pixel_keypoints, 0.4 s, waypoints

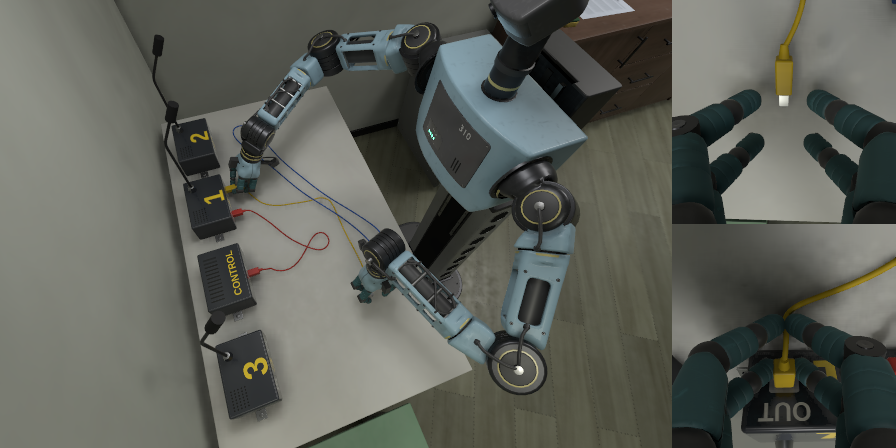R -296 -114 1040, -42 57 71, 36 82 -44, 0, tips 18 -7 131, 19 8 131, -19 13 130, -19 -13 130. L 98 172 879, 0 54 84, 92 -34 22, 31, tips 19 23 131, 19 -23 131, -19 -23 131, -19 24 131. Base. Camera 903, 3 -47 -88

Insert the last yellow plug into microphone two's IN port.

R413403500403438501404448497t501543459i500450435m500449442r500549445 L541568500545591500528602500i500500500m500500500 B500500500
